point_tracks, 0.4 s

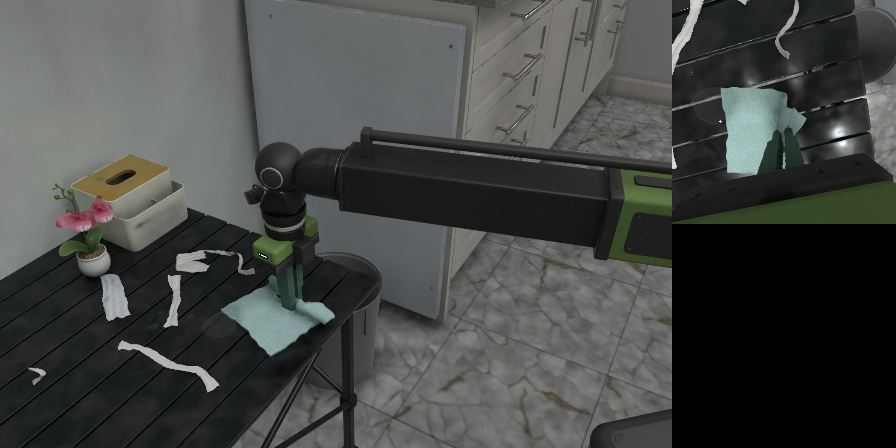R -75 128 1044, 3 82 57, 57 -48 67, 7. Camera 1208, -2 -83 -56
0: (285.7, 241.2, 0.976)
1: (285.8, 302.8, 1.036)
2: (295.5, 294.0, 1.053)

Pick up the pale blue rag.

0: (285.6, 238.8, 0.974)
1: (286.7, 299.7, 1.035)
2: (294.3, 292.8, 1.049)
